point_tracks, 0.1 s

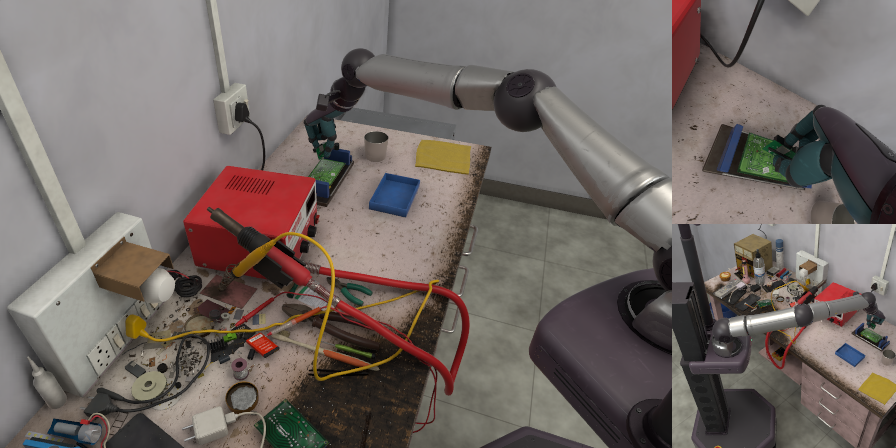R -28 -171 1186, 12 81 57, -81 -25 52, 0, tips 16 39 123, 17 53 124, 6 44 65, -10 42 57, -21 41 52. Camera 721, -1 -77 -64
0: (316.2, 103.1, 1.117)
1: (326.6, 151.8, 1.181)
2: (319.8, 150.3, 1.191)
3: (0.016, 0.039, 0.123)
4: (0.017, 0.053, 0.124)
5: (0.006, 0.044, 0.065)
6: (-0.010, 0.042, 0.057)
7: (-0.021, 0.041, 0.052)

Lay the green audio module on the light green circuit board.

0: (318.0, 113.0, 1.144)
1: (328.1, 159.9, 1.208)
2: (321.6, 158.3, 1.219)
3: (0.016, 0.042, 0.122)
4: (0.017, 0.051, 0.124)
